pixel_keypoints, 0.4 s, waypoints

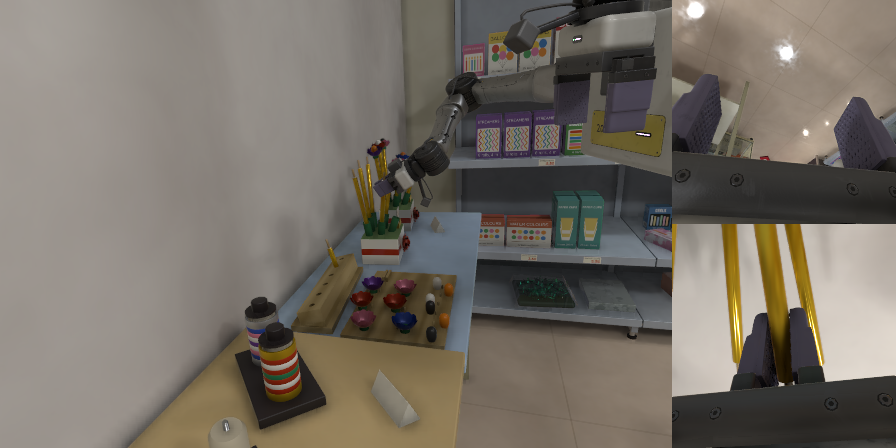R 131 -104 1239, -77 43 47, -23 51 -83, 13. L 302 -125 493, 9 95 30, -1 -30 95, 94. Base. Camera 525, -9 -95 -30

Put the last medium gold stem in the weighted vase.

R578420504544447501543453507 L766170500 B500500500
